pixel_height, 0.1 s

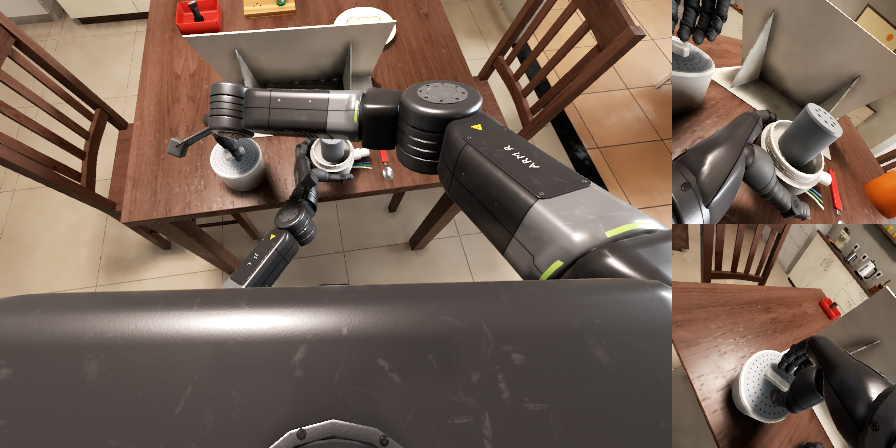R -237 554 401, 0 100 0, -63 0 78, 33, tips 15 22 125, 21 70 126, 4 71 126, -13 72 122, -28 72 109. L -11 615 420, 70 36 62, 67 0 -75, 96, tips 15 24 116, 21 -118 117, 4 -118 118, -13 -119 114, -28 -115 94. Base. Camera 657, 0 93 37, 100 0 0

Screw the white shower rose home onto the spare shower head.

R231150096500500500497t500501499i500497499m500498499r500497500l500499500 L330156042t500500500i500500500m500500500r500500500l500500499 B500500500
